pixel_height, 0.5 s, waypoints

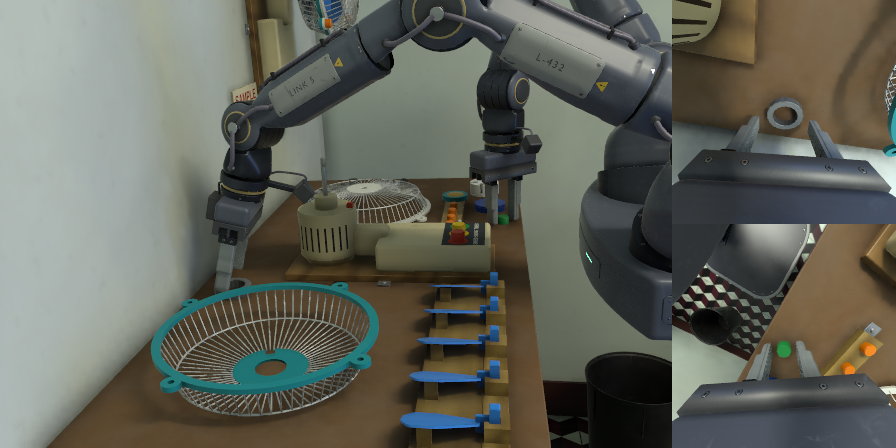R 272 391 1167, 0 100 0, -91 0 -40, 34. L -186 371 937, -27 96 3, -11 0 -99, 70. Base. Camera 407, -2 31 95, 100 8 0

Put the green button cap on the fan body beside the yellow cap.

R502211021500500500480 L229269036 B500500500
